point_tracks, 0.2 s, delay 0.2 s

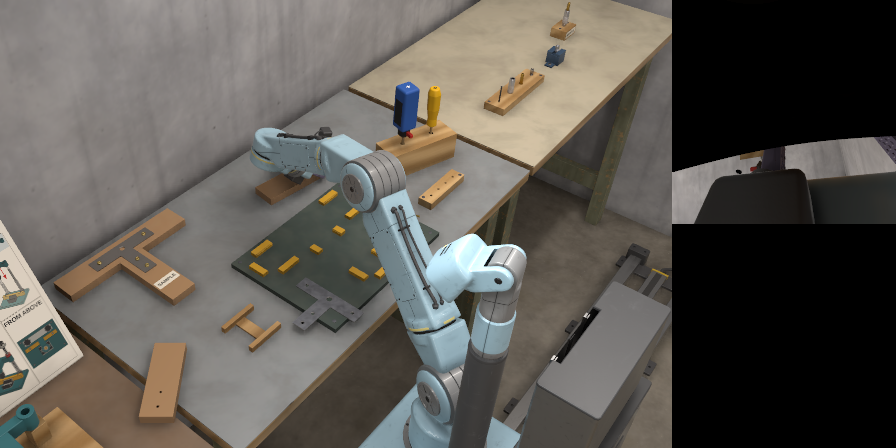R -39 -121 1798, 52 21 83, -68 -49 55, 72. Base. Camera 1107, 1 -75 -66
0: (289.6, 158.0, 1.699)
1: (331.6, 180.9, 1.773)
2: (305.8, 163.4, 1.823)
base: (0.000, 0.000, 0.000)

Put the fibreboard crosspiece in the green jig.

0: (289.6, 157.8, 1.698)
1: (325.6, 176.6, 1.783)
2: (311.6, 167.0, 1.811)
